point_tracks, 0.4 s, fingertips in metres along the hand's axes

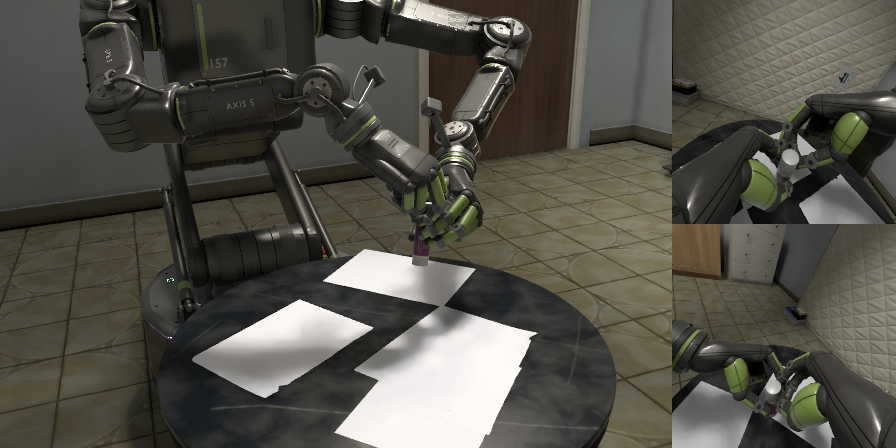R 118 -12 903, 21 81 54, 83 14 -54, 1, tips 13 42 120, 26 64 125, 6 52 120, -10 43 56, -22 42 51. L 123 14 917, -67 68 -29, -56 -22 80, 14, tips 9 -31 123, 22 -58 124, 6 -63 125, -10 -43 56, -22 -42 51. Camera 869, -5 -93 -35
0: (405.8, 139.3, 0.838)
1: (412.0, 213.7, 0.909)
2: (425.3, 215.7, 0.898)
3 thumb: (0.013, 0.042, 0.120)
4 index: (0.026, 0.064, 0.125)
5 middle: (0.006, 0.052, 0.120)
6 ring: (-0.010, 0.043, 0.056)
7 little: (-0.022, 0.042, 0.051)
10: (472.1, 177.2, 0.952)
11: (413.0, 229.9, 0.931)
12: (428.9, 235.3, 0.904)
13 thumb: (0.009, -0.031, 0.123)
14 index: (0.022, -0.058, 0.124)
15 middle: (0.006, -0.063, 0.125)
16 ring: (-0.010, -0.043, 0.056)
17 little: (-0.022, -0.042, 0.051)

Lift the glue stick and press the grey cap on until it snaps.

0: (405.5, 147.1, 0.843)
1: (410.9, 220.4, 0.914)
2: (423.9, 222.6, 0.903)
3 thumb: (0.018, 0.062, 0.112)
4 index: (0.021, 0.046, 0.120)
5 middle: (0.005, 0.046, 0.119)
7 little: (-0.021, 0.041, 0.051)
10: (472.7, 175.6, 0.953)
11: (416.9, 229.4, 0.926)
12: (426.5, 232.6, 0.910)
13 thumb: (0.019, -0.065, 0.108)
14 index: (0.021, -0.046, 0.120)
15 middle: (0.005, -0.046, 0.117)
